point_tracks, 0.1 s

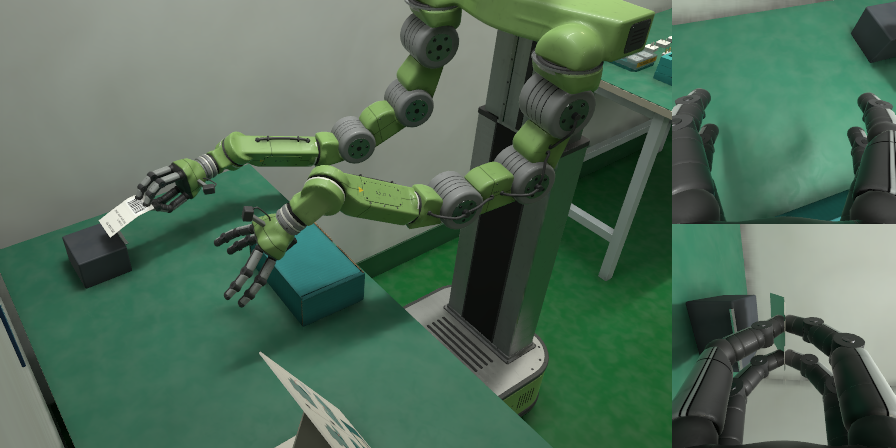R -430 -52 1479, -73 50 -46, -8 -74 -67, 0, tips 18 -4 145, 18 6 146, -18 5 145, -18 -5 145. L -207 91 1294, -74 61 27, -26 -64 73, 126, tips 18 75 147, 18 -74 147, -18 -74 146, -18 74 147. Base. Camera 1830, 1 -79 -62
0: (189.0, 175.4, 1.535)
1: (145.9, 203.5, 1.486)
2: (143.4, 196.7, 1.472)
3: (0.018, -0.004, 0.145)
4: (0.018, 0.006, 0.146)
5: (-0.018, 0.005, 0.145)
6: (-0.018, -0.005, 0.145)
10: (274.0, 232.2, 1.261)
11: (225.1, 244.7, 1.347)
12: (235.8, 295.7, 1.240)
13: (0.018, 0.075, 0.147)
14: (0.018, -0.074, 0.147)
15: (-0.018, -0.074, 0.146)
16: (-0.018, 0.074, 0.147)
base: (0.000, 0.000, 0.000)

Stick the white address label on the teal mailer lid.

0: (210.7, 176.9, 1.527)
1: (167.9, 205.1, 1.479)
2: (165.6, 198.3, 1.465)
3: (0.018, 0.022, 0.129)
4: (0.018, -0.030, 0.119)
5: (-0.018, -0.029, 0.121)
6: (-0.018, 0.030, 0.120)
10: (277.2, 230.0, 1.253)
11: (236.9, 244.7, 1.355)
12: (236.7, 292.4, 1.238)
13: (0.018, 0.074, 0.147)
